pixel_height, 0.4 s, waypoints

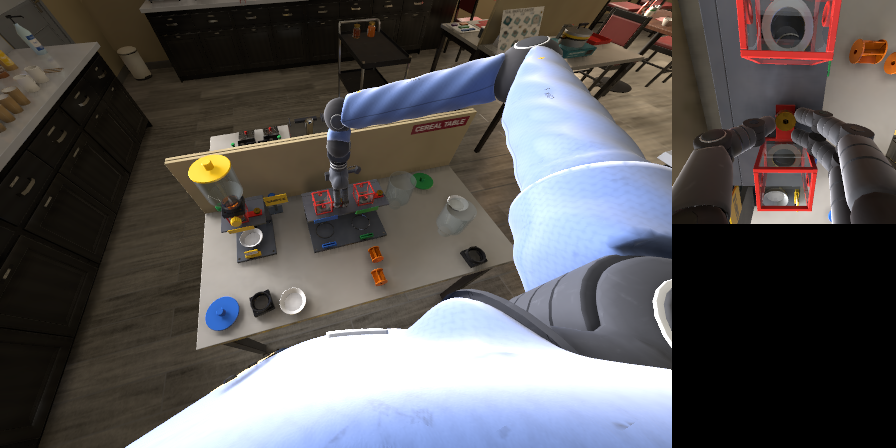R 7 718 604, 0 100 0, 22 0 -98, 22, tips 0 -22 176, 15 23 178, -15 21 177. Base. Head -15 56. Camera 928, 0 83 55, 100 0 0

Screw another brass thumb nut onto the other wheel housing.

R342200210500483500503t500499500i500499500m500502501 B500500500
